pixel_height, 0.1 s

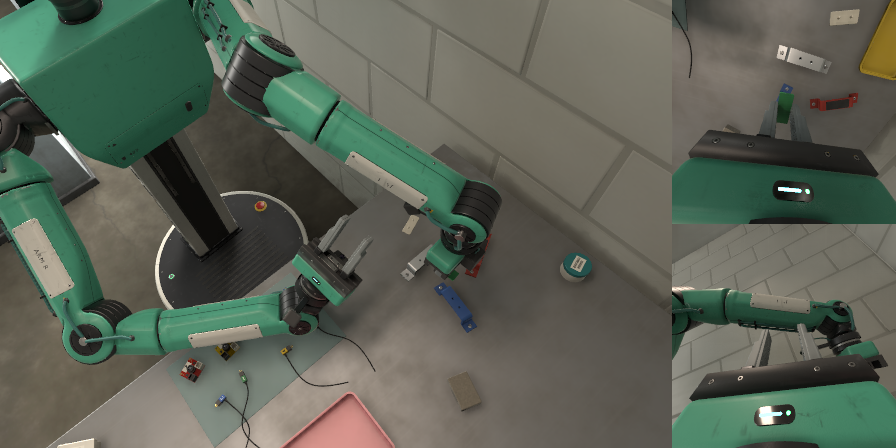R -38 667 378, 55 -78 31, 70 22 -67, 40. L 124 825 386, -8 100 5, 70 2 71, 19. Camera 945, -9 86 51, 100 10 0

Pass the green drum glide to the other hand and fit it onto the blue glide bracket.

R353232278 L446274092496519495481
